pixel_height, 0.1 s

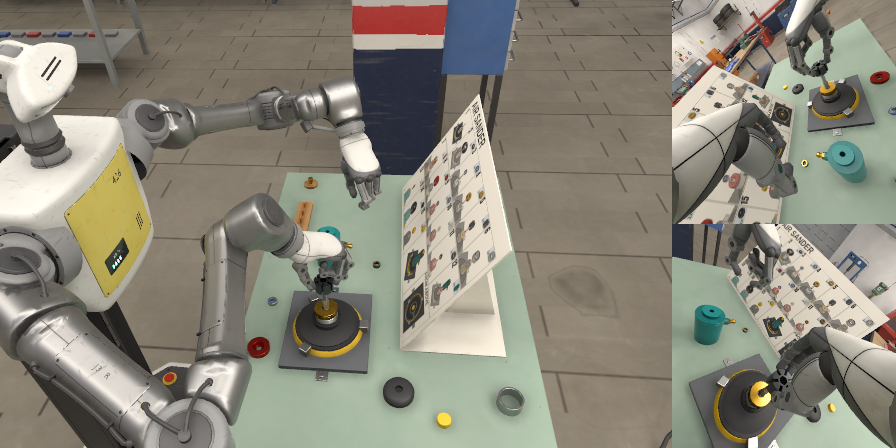R -58 747 685, 0 100 0, 92 0 40, 31, tips 15 27 134, 26 74 135, 7 75 135, -11 47 60. L 17 737 911, 0 100 0, -42 0 91, 14, tips 16 -29 122, 18 -72 124, 7 -47 80, -11 -43 72. Base. Camera 910, -3 66 75, 100 4 0

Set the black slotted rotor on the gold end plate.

R322280158499500500485t499512497i499495499m500494498r500500500 L357200173500500500499t500500500i500500500m500500500r500500500
